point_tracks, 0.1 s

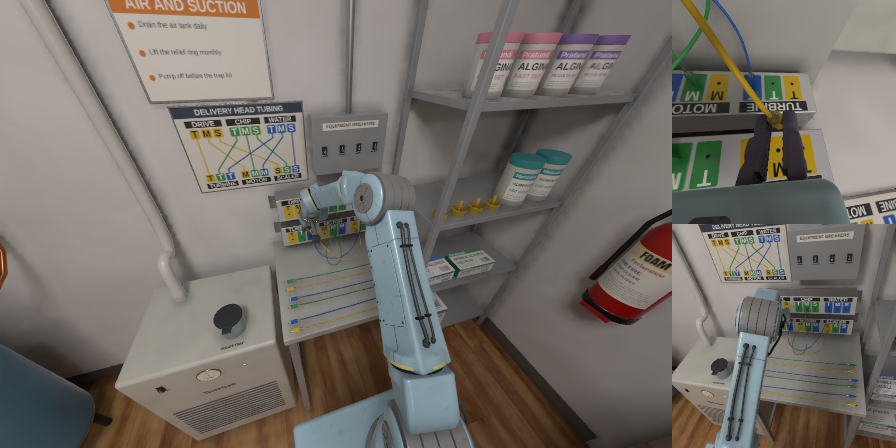R -122 18 881, -27 51 82, -81 34 -48, 13. Camera 735, 0 -80 -59
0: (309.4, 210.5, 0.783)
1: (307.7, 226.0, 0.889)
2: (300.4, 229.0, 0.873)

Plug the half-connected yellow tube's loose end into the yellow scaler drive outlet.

0: (311.0, 205.5, 0.791)
1: (310.2, 219.8, 0.900)
2: (305.4, 220.9, 0.893)
